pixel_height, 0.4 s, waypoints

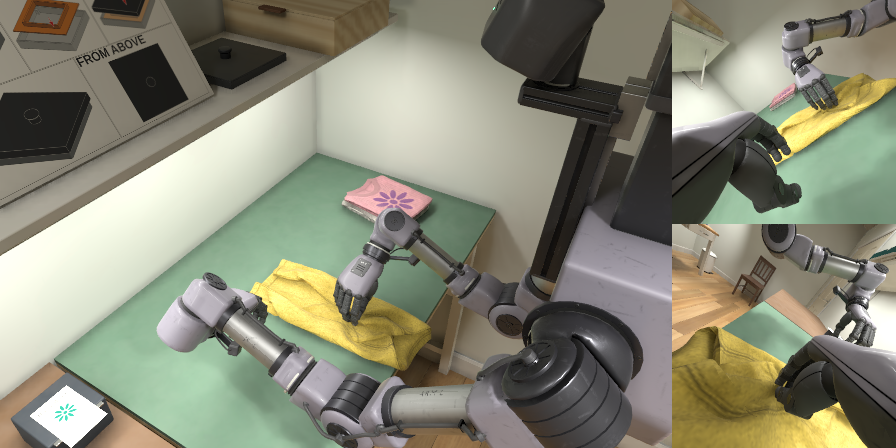R 53 910 834, -14 98 -17, -60 -22 -77, 0, tips 16 46 121, 22 60 126, 5 57 125, -11 52 122, -29 53 109. L -167 844 738, 12 96 24, -43 27 -86, 39, tips 15 -20 124, 23 -74 125, 5 -74 125, -13 -74 122, -34 -75 109. Base. Camera 938, 0 61 79, 100 -1 0

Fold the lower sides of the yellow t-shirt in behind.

R354317027505499496511t499487503i500501499m500503500r499508500l498508500 Lt500501500i500500500m500500500r500500500l500500500
